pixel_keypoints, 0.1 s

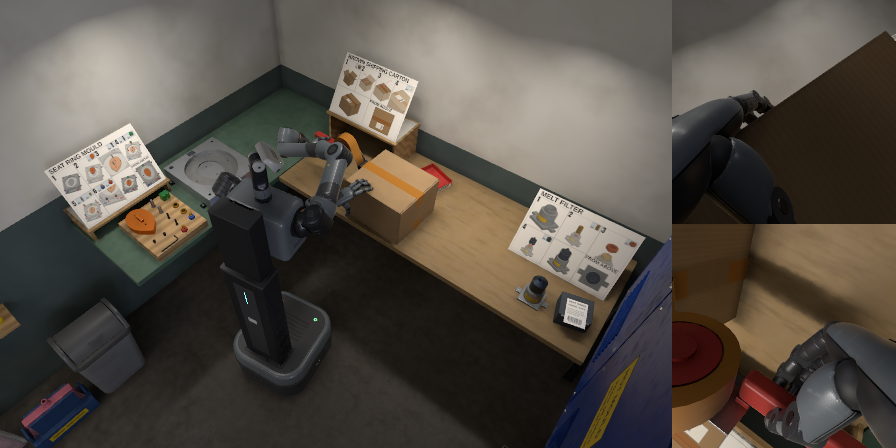R -36 -387 2288, 86 -41 31, 14 77 62, 16, tips 16 29 124, 25 64 125, 6 61 125, -14 43 56. L 108 -100 2139, 69 18 70, -58 72 39, 96, tips 16 37 106, 32 -130 106, 6 -131 108, -20 -130 103. Base. Camera 1694, -2 -66 -75

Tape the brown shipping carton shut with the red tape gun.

R468388501490371503490377499t501528489i499480492m500492497r500500500 L505456502515480502531451503t500500500i499507504m500506503r500500501 B500500500
